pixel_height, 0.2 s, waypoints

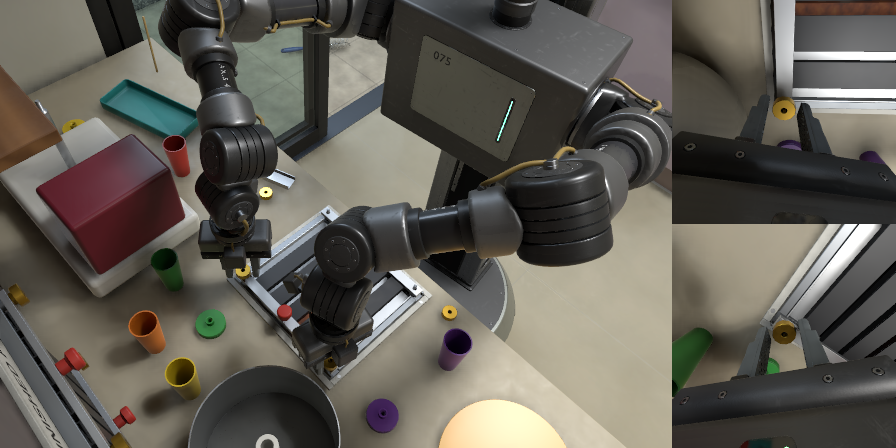R -137 841 492, 0 100 0, 100 0 4, 34. L 17 840 329, -2 100 -3, 86 3 50, 34. Base. Camera 886, 3 82 58, 100 -3 0

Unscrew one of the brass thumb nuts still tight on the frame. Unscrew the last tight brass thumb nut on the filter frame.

R242269045500559500500 L329359046499558498500 B500500500
